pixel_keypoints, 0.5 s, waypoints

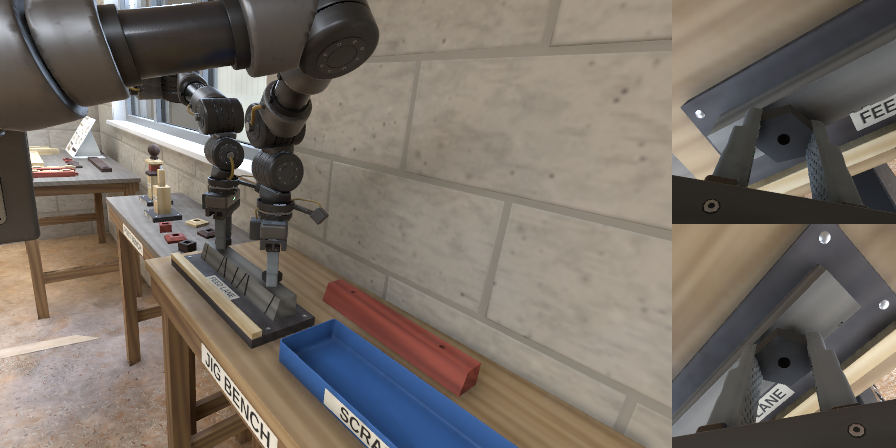R -125 101 716, -9 95 28, 13 30 -95, 34. L -268 40 871, -9 95 28, -1 28 -96, 34. Camera 392, 9 -95 -29

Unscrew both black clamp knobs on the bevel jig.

R439488501436565509435586492 L388450501383530493392517508
